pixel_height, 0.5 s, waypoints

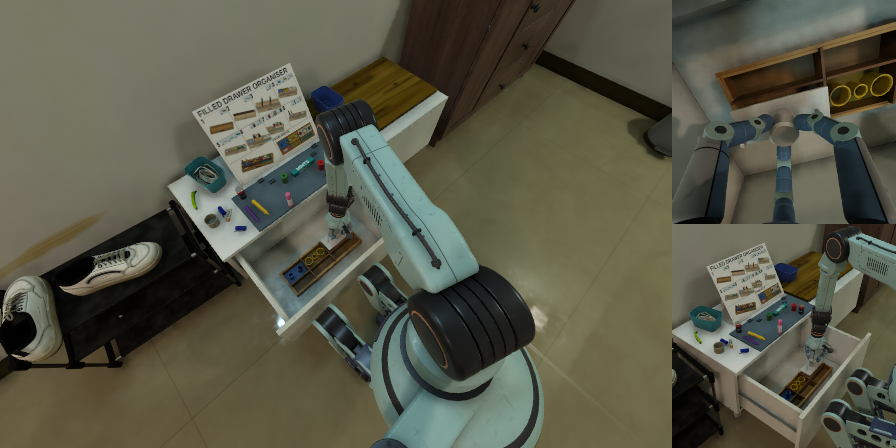R 3 956 466, -3 100 -5, -100 -3 5, 28, tips 0 -22 146, 19 11 146, -19 11 146. Base. Camera 1051, 0 89 47, 100 0 0

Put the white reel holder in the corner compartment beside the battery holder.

R335231088495500495486t500518491i478486487m523488487 B500500500
